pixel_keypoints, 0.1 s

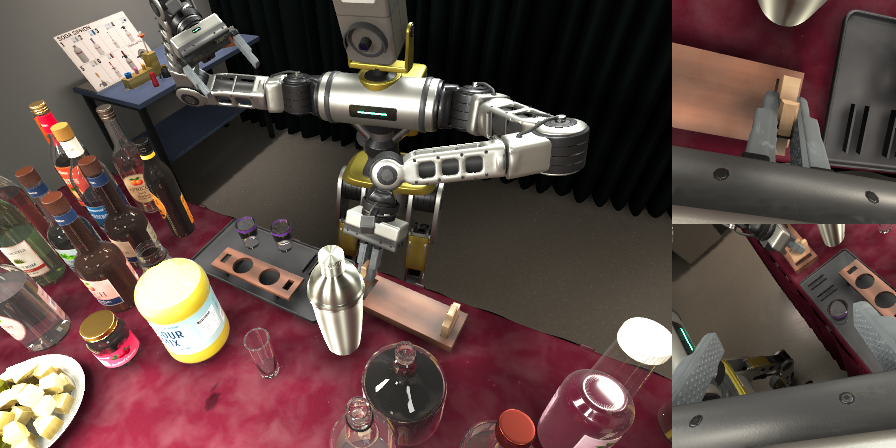R -218 -307 841, 64 77 -5, -75 61 -25, 110. L 60 95 803, -15 91 38, -83 -32 45, 11. Base. Camera 694, -9 -73 -68

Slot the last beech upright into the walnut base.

R359214500 L541492508526572504534578510 B500500500
